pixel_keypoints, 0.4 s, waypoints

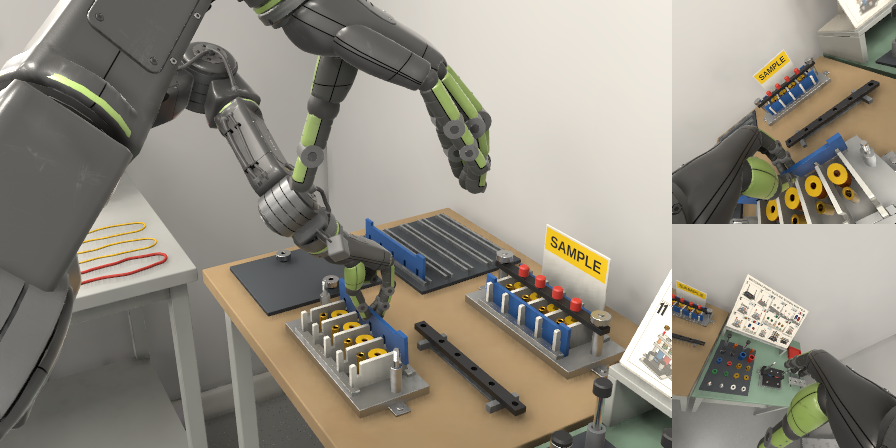R 35 -38 561, 3 90 43, 100 -7 7, 96, tips 15 -12 123, 21 106 124, 4 106 125, -13 107 122, -28 104 102. L 52 126 1159, 9 89 45, -88 28 -39, 2, tips 15 -38 125, 24 -55 126, 7 -55 125, -10 -42 59, -21 -40 54. Base. Camera 1542, -3 -90 -43

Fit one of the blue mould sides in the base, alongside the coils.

R546164500t500500500 L528526503528635504539628502t501494498i499504499m500504498r500500500l500500500 B500500500
